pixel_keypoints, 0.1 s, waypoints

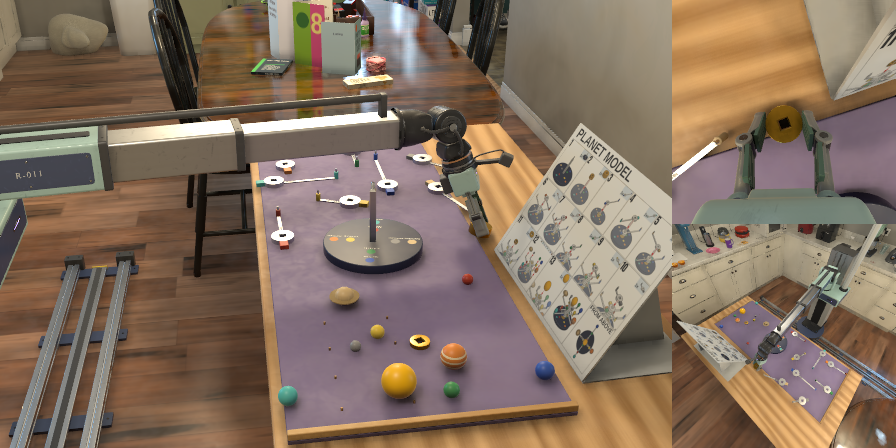R 301 0 1687, 38 87 33, -14 40 -90, 45. Camera 819, -2 -88 -47

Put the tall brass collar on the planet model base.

R623405492642475490642491495
